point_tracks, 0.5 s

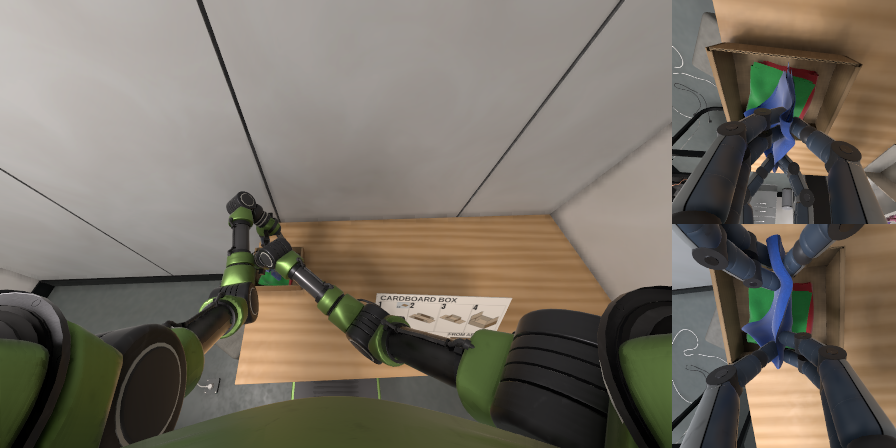R -251 168 876, -1 35 93, 100 -2 2, 0, tips 0 -13 146, 12 3 148, -12 4 146. L -254 99 921, 0 74 67, 100 -2 2, 0, tips 0 13 146, 12 -5 147, -12 -4 148. Base. Camera 971, 0 -56 -83
0: (261.7, 259.7, 0.763)
1: (268.3, 265.9, 0.875)
2: (273.4, 265.8, 0.876)
3: (0.000, -0.013, 0.146)
4: (0.012, 0.003, 0.148)
5: (-0.012, 0.004, 0.146)
10: (267.3, 225.7, 0.841)
11: (275.8, 246.9, 0.922)
12: (270.9, 247.0, 0.921)
13: (0.000, 0.013, 0.146)
14: (0.012, -0.005, 0.147)
15: (-0.012, -0.004, 0.148)
base: (0.000, 0.000, 0.000)

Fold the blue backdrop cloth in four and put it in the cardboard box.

0: (259.2, 260.2, 0.765)
1: (265.7, 266.4, 0.876)
2: (270.9, 266.3, 0.877)
3: (0.000, -0.007, 0.143)
4: (0.012, -0.004, 0.145)
5: (-0.012, 0.000, 0.144)
10: (264.7, 226.0, 0.843)
11: (273.3, 247.2, 0.924)
12: (268.4, 247.3, 0.924)
13: (0.000, 0.006, 0.144)
14: (0.012, -0.001, 0.145)
15: (-0.012, 0.004, 0.145)
